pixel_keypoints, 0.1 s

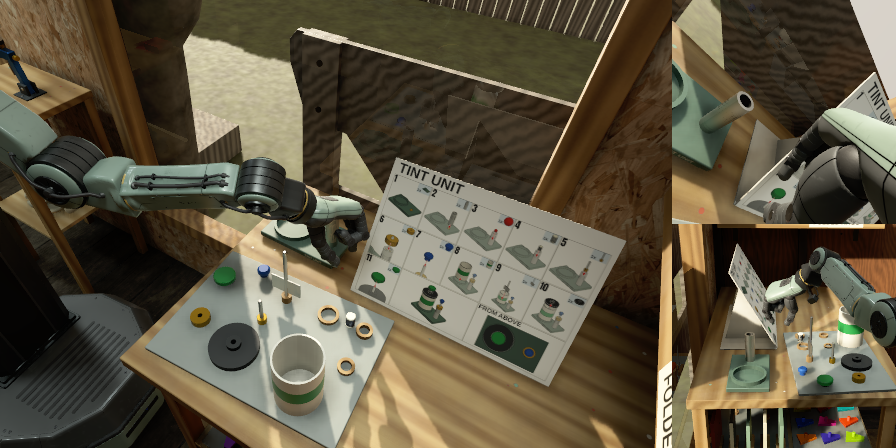R 15 55 878, 25 81 54, 71 -53 47, 16, tips 19 31 148, 21 81 150, 8 52 89, -13 48 79. Camera 770, 5 -71 -70

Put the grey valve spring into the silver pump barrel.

R497506469503590467519573469t500500500i500500500m500501501r500500500
